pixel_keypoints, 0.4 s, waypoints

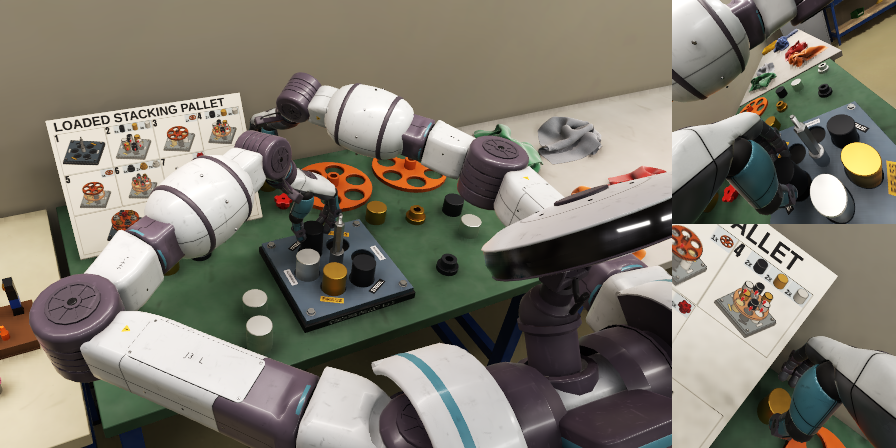R -176 -164 1503, -8 77 63, -53 -57 63, 54, tips 21 21 153, 34 95 155, 9 96 154. L -51 10 1294, -7 77 63, -75 38 -55, 40, tips 22 -28 153, 34 -88 154, 8 -89 154. Base. Camera 921, 8 -77 -63

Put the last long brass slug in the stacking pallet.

R431342503439416502423392505t500496500i500504500m500504500 L478440497467513501483501495t503468491i498515496m500515495 B500500500
